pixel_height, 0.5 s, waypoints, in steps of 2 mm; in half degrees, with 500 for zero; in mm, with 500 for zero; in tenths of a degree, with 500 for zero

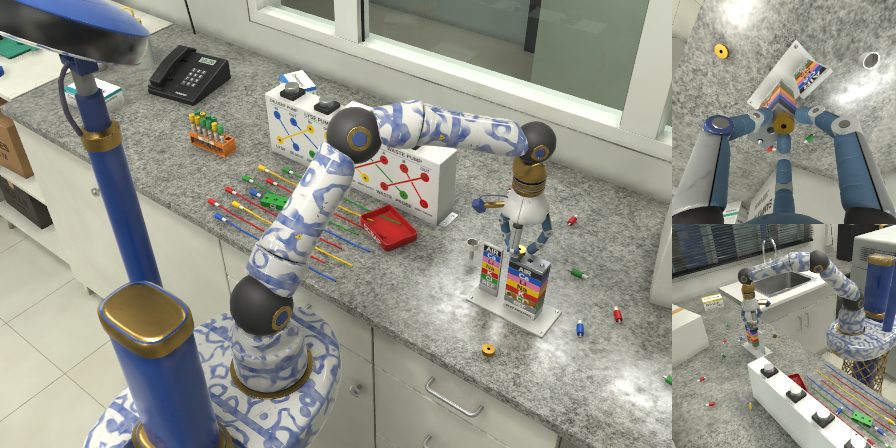R 318 979 1077, 0 100 0, 48 0 88, 31, tips 0 -24 147, 20 12 146, -20 12 147. Base. Camera 2036, -3 64 77, 100 5 0

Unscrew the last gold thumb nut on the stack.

R519247528501637499499t500500500i501501499m500500500 B500500500
